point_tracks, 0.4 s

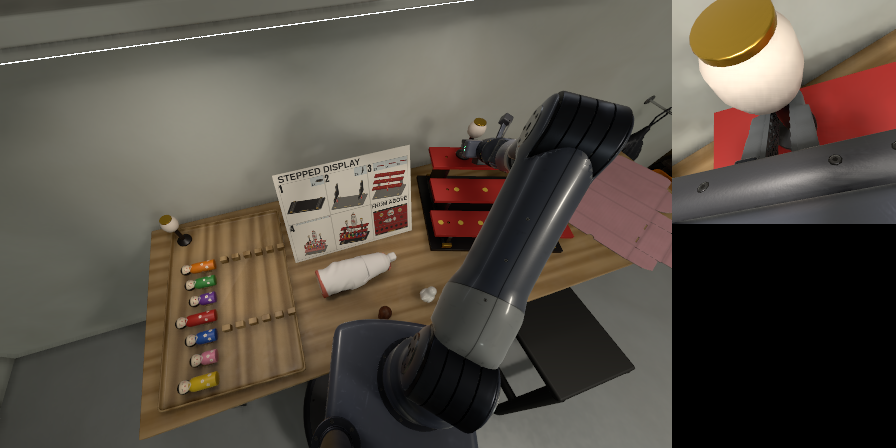R 425 -255 875, 1 -39 92, 100 2 0, 13. Base. Head 6 57. Camera 825, 0 -54 -84
0: (485.9, 148.8, 0.764)
1: (462.1, 143.6, 0.875)
2: (472.3, 143.8, 0.875)
base: (0.000, 0.000, 0.000)
head: (0.105, 0.995)

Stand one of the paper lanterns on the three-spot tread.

0: (483.1, 151.0, 0.773)
1: (462.0, 145.7, 0.884)
2: (468.2, 145.8, 0.884)
